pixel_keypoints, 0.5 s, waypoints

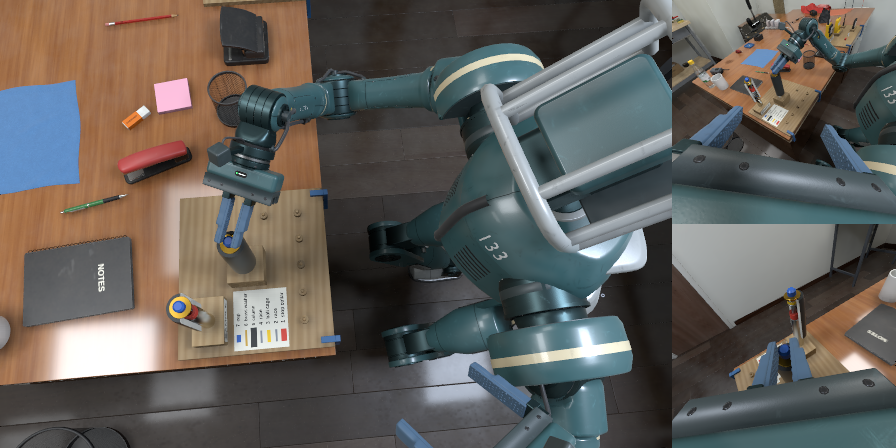R -171 22 768, -29 94 19, -95 -31 9, 17. L 122 200 540, -62 -41 67, 78 -36 51, 110. Base. Camera 952, 1 -31 -95

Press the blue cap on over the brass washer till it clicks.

R413416513402527513385518512 B500500500
